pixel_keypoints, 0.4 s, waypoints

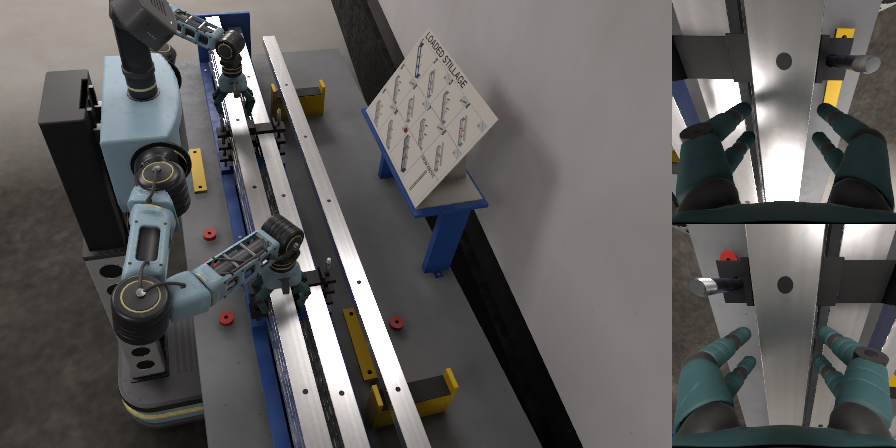R -126 171 1247, -8 67 74, 96 -14 24, 68, tips 19 -42 131, 19 42 131, -19 42 131, -19 -41 131. L -319 -359 1710, -8 67 74, -96 15 -24, 68, tips 19 42 131, 19 -42 131, -19 -42 131, -19 42 131. Base. Camera 1265, 8 -67 -74

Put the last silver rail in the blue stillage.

R447551485426606485466595487t500499500i500500500m500500500r500498500 L397267488t500500500i500500500m500500500r500501500
